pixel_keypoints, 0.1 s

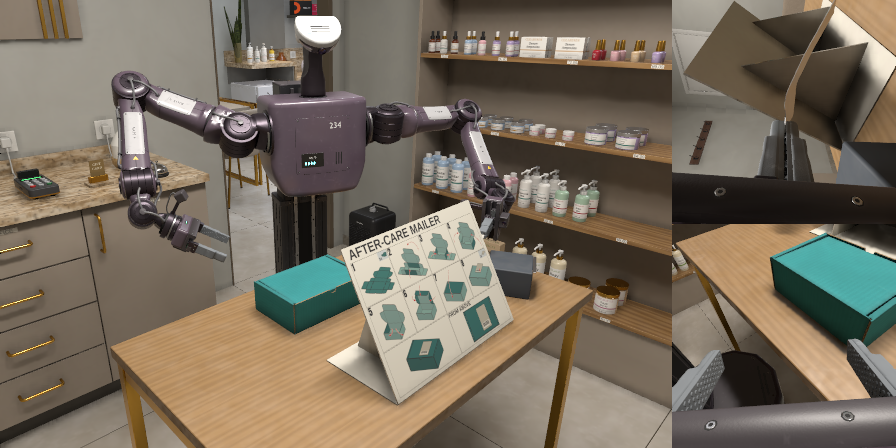R -289 59 1336, 87 39 28, 14 36 -92, 110. L 379 23 1353, -46 41 -79, 4 90 44, 0. Base. Camera 1454, 0 -93 -36

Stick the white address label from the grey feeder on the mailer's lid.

R343504498388521494386547505 L638486495625518496625508496 B500500500
